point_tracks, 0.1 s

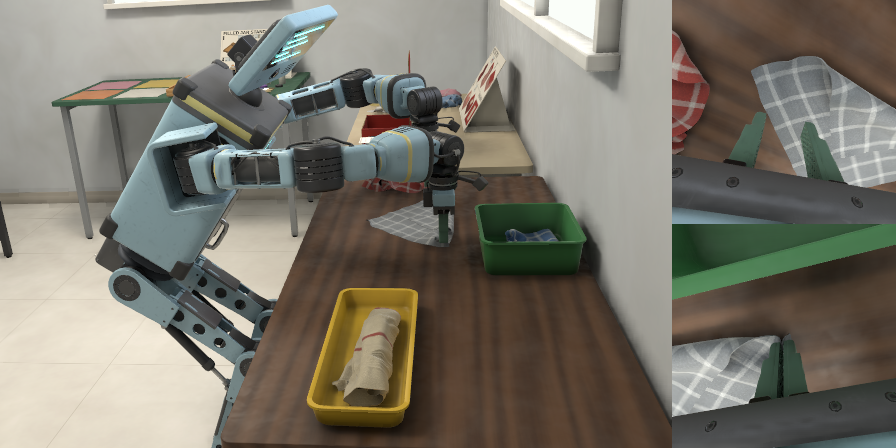R 247 29 1636, 6 93 36, -11 36 -93, 2. L 239 -119 1890, 6 93 36, 12 35 -93, 40. Base. Camera 645, -6 -93 -35
0: (442.2, 185.9, 1.593)
1: (442.4, 233.6, 1.646)
2: (442.7, 237.3, 1.626)
10: (424.2, 134.1, 1.847)
11: (427.8, 181.5, 1.862)
12: (422.5, 175.0, 1.917)
base: (0.000, 0.000, 0.000)

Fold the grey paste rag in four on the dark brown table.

0: (442.2, 185.8, 1.593)
1: (442.4, 233.5, 1.647)
2: (442.7, 237.3, 1.625)
10: (411.7, 135.0, 1.821)
11: (416.7, 182.9, 1.838)
12: (408.6, 176.5, 1.892)
